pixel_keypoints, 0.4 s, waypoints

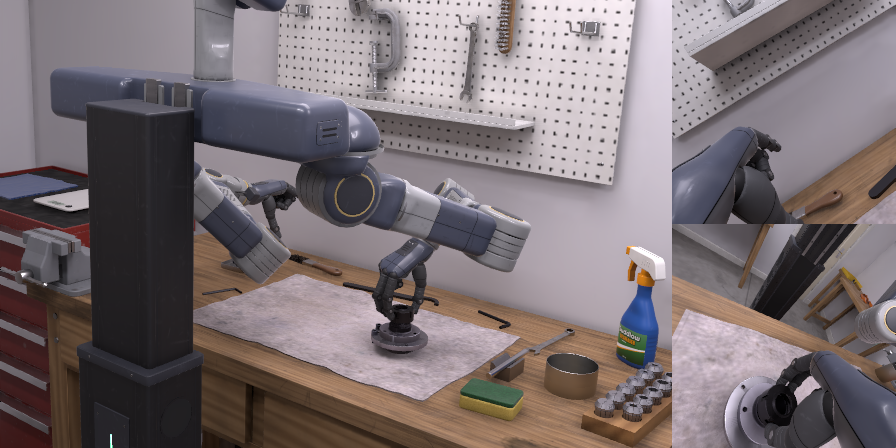R 127 167 1701, -4 97 26, -88 9 -47, 43, tips 15 18 124, 24 76 125, 7 75 125, -10 42 57, -22 41 51. L -103 -16 2046, 49 69 53, -58 71 -40, 69, tips 15 10 123, 15 -104 124, 6 -43 75, -10 -41 67, -21 -39 59. Base. Camera 677, 4 -97 -26

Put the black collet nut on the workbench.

R568535500574621498553625502t502522496i499489498m499489497r500501499l500501500 L428433500443510499468467500t500500500i500500500m500500500l500500500 B500500500
